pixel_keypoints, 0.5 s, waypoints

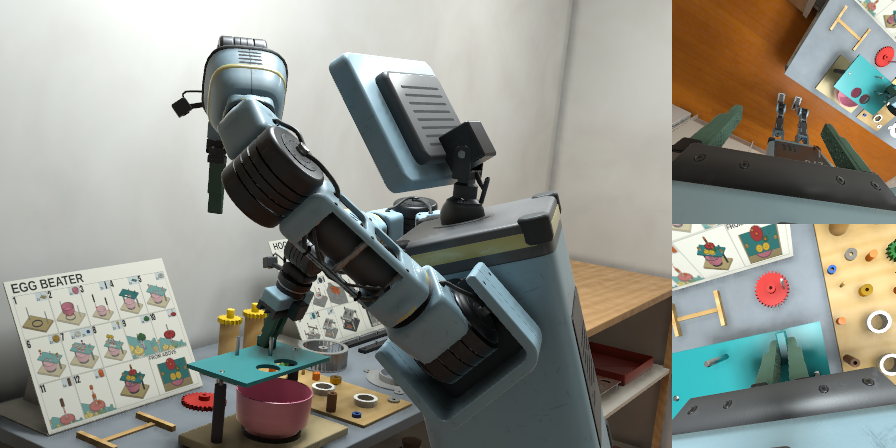R -138 234 1946, -40 85 34, 57 -6 82, 12. L -158 -35 1449, -9 98 16, 26 -13 96, 110. Base. Camera 1544, 9 -98 -16

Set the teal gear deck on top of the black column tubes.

R453602501427677503433674498 L401345500 B500500500
